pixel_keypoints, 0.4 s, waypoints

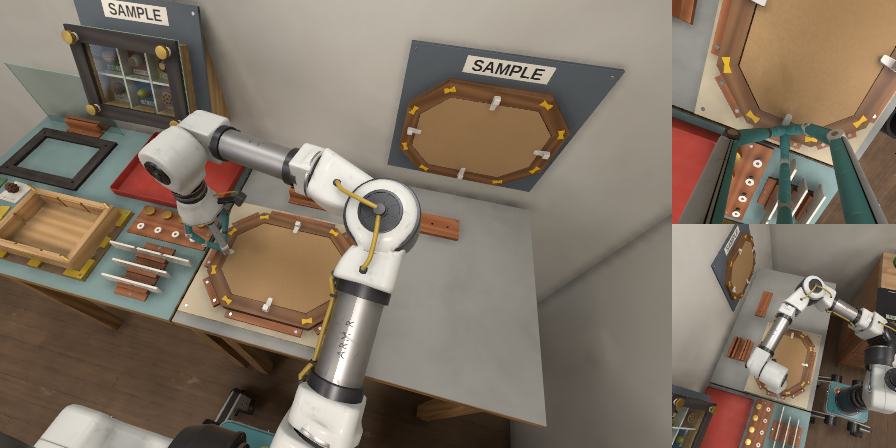R -271 52 779, -1 54 84, -37 78 -51, 0, tips 0 -3 198, 4 4 198, -5 4 198. Base. Camera 1583, 1 -55 -84

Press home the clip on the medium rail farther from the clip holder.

R370486494390520499382537490t500514495i483489492m517489492 B500500500
